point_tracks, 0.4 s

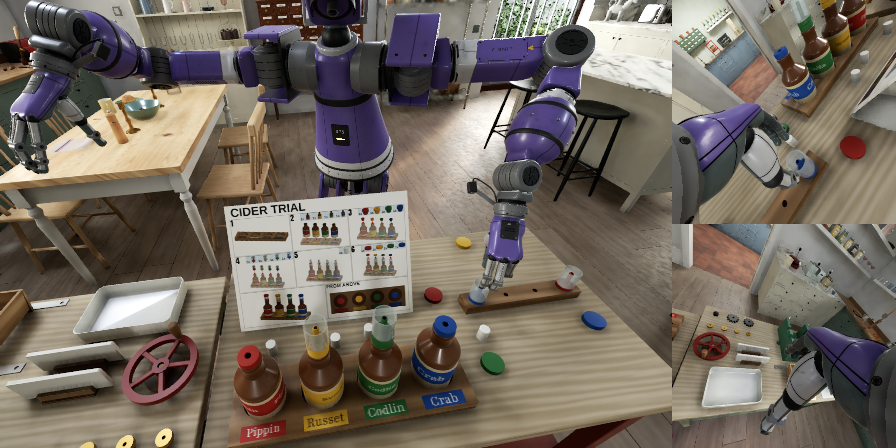R -510 -137 577, 3 78 62, -36 59 -72, 96, tips 15 -12 123, 21 106 124, 4 106 125, -13 107 122. L 345 113 682, 3 78 62, 30 -60 74, 50, tips 15 -14 124, 24 -80 125, 6 -79 125, -10 -40 66. Base. Camera 643, -4 -78 -62
0: (29.3, 85.6, 0.502)
1: (98.9, 140.2, 0.619)
2: (38.8, 165.6, 0.535)
3: (0.015, -0.012, 0.123)
4: (0.021, 0.106, 0.124)
5: (0.004, 0.106, 0.125)
6: (-0.013, 0.107, 0.122)
10: (502.5, 232.2, 0.608)
11: (484.9, 261.6, 0.708)
12: (487.3, 284.0, 0.656)
13: (0.015, -0.014, 0.124)
14: (0.024, -0.080, 0.125)
15: (0.006, -0.079, 0.125)
16: (-0.010, -0.040, 0.066)
base: (0.000, 0.000, 0.000)

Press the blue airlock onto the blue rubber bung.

0: (29.4, 85.9, 0.502)
1: (98.9, 140.5, 0.619)
2: (38.8, 165.9, 0.535)
10: (498.1, 242.5, 0.625)
11: (481.6, 269.7, 0.725)
12: (483.6, 292.2, 0.673)
13: (0.015, -0.013, 0.124)
14: (0.024, -0.079, 0.125)
15: (0.006, -0.080, 0.125)
